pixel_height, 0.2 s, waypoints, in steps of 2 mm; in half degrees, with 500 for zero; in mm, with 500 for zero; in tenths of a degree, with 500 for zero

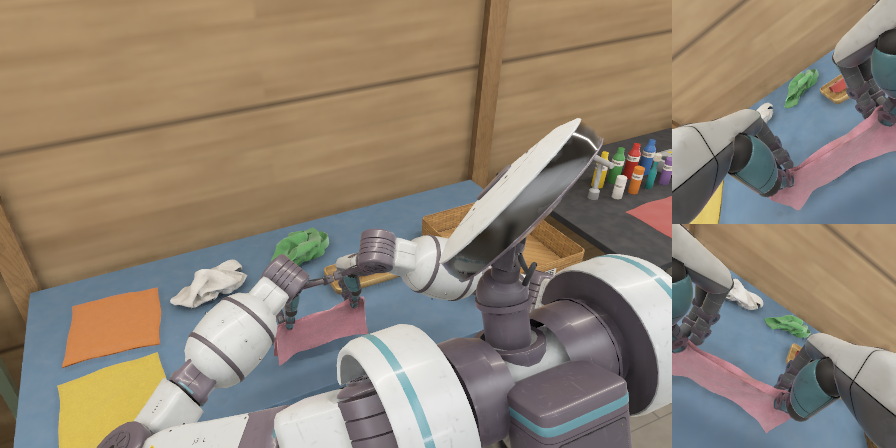R 0 936 1079, 1 100 0, -37 0 93, 0, tips 22 43 154, 31 62 155, 6 63 153. L -166 938 1010, 0 100 1, 38 1 -92, 1, tips 21 -41 154, 30 -64 155, 7 -62 155. Base. Camera 1898, -2 55 84, 100 4 0

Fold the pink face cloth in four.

R350297481500500500500t504537484i497476488m501491495 L286317480500500500499t504461484i498526488m500509494 B501500500
